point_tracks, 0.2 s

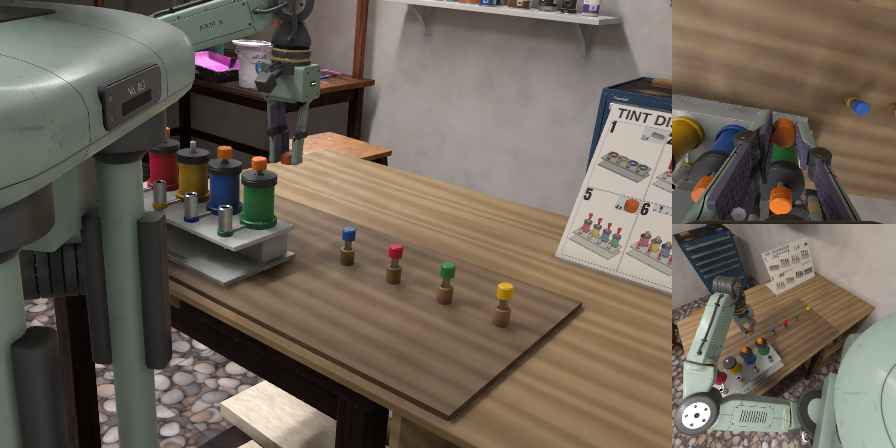R -80 -121 1180, -6 93 36, 87 22 -44, 22. Base. Camera 498, 6 -93 -36
0: (289.6, 79.3, 1.137)
1: (276.8, 148.8, 1.190)
2: (297.8, 153.3, 1.171)
base: (0.000, 0.000, 0.000)

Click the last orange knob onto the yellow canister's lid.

0: (265.0, 57.5, 1.133)
1: (255.7, 128.5, 1.184)
2: (271.1, 131.8, 1.169)
